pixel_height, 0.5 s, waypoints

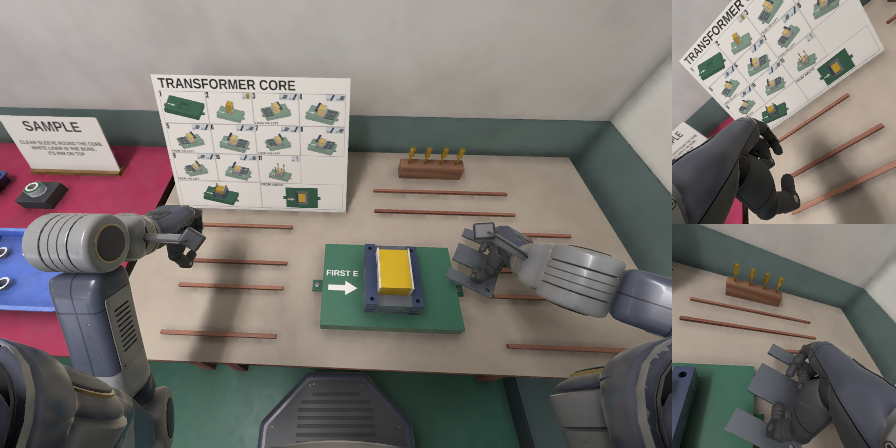R 279 504 261, -20 98 10, 49 1 87, 23, tips 17 20 108, 17 72 108, 7 45 63, -10 43 56, -22 42 51. L -270 477 278, -1 100 0, 1 0 -100, 16, tips 17 -25 106, 17 -69 107, 6 -43 74, -10 -40 66, -21 -39 60. Base. Head 0 55. Camera 591, 0 82 57, 100 0 0

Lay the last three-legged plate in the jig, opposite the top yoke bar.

R441270085500453501485t501520492i503481491m500500500r500500500l501500500 L195246114500500500501t500500500i500500500m500500500r500500500l500500500 B500500500
